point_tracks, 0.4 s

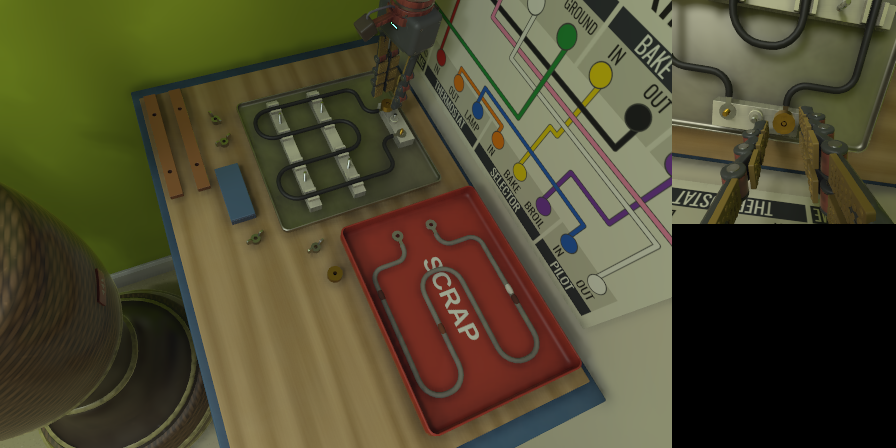R 100 -243 765, -6 44 90, -55 -76 34, 30. Camera 651, 7 -44 -89
0: (402.9, 35.3, 0.657)
1: (398.0, 99.6, 0.756)
2: (381.6, 81.7, 0.773)

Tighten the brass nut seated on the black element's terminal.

0: (402.5, 38.8, 0.662)
1: (402.6, 94.4, 0.770)
2: (375.5, 91.6, 0.769)
